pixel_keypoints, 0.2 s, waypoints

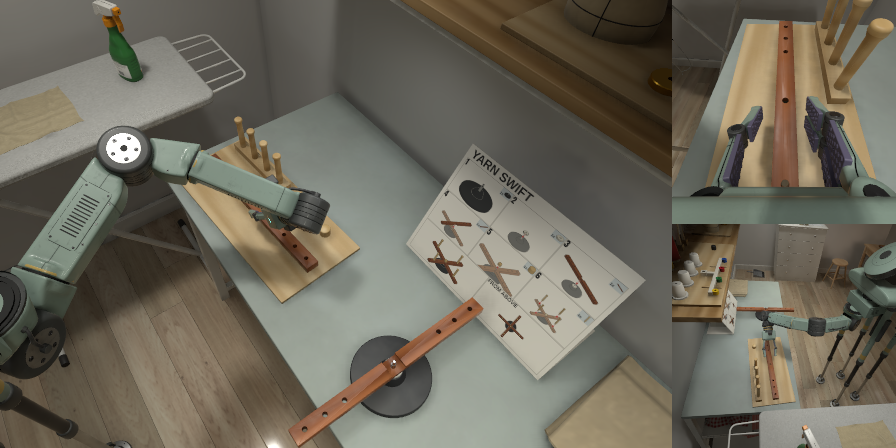R -175 -41 1176, -50 -8 87, 77 -51 39, 54. Base. Camera 983, 0 -60 -80

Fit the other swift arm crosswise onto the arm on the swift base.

R448481512416488511441466511 B500500500
